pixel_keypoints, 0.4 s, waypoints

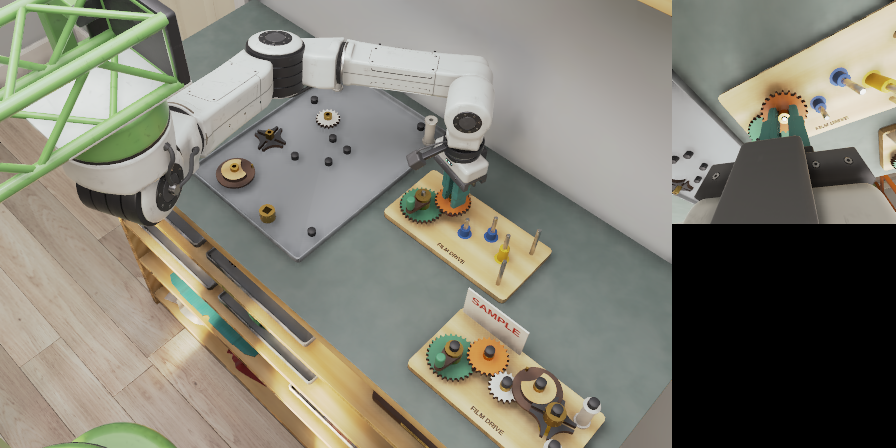R 219 -52 1331, 2 60 80, 50 69 -53, 16. Base. Camera 1916, -2 -60 -80

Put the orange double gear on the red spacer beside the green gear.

R624390498613451494620460502 B500500500
